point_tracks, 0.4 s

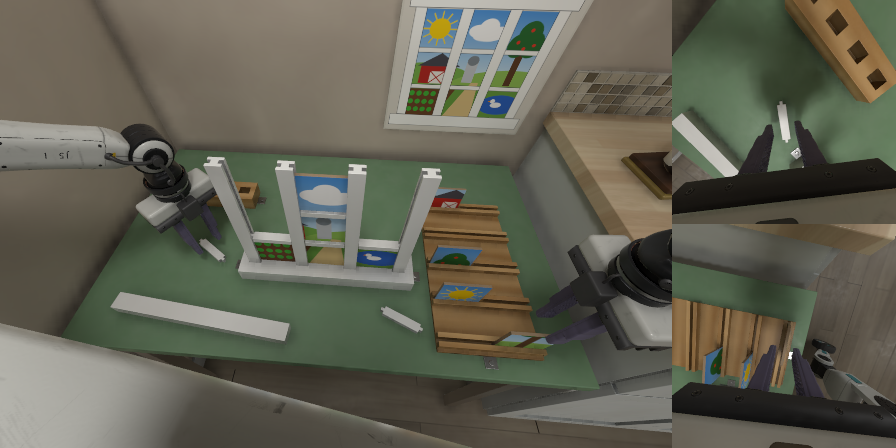R 346 161 461, 2 59 81, -3 81 -59, 30. L -295 38 658, 0 60 80, 62 -62 47, 40. Base. Head 13 53. Camera 1339, 0 -60 -80
0: (607.9, 295.1, 0.363)
1: (545.4, 308.7, 0.475)
2: (558.3, 340.3, 0.446)
10: (183.2, 205.5, 0.562)
11: (216.1, 231.4, 0.672)
12: (194.2, 248.5, 0.644)
base: (0.000, 0.000, 0.000)
head: (0.227, 0.926)

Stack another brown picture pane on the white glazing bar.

0: (602.3, 299.3, 0.376)
1: (542.5, 313.0, 0.487)
2: (553.8, 343.9, 0.457)
10: (183.2, 205.5, 0.562)
11: (216.0, 231.4, 0.672)
12: (194.1, 248.5, 0.644)
head: (0.225, 0.926)
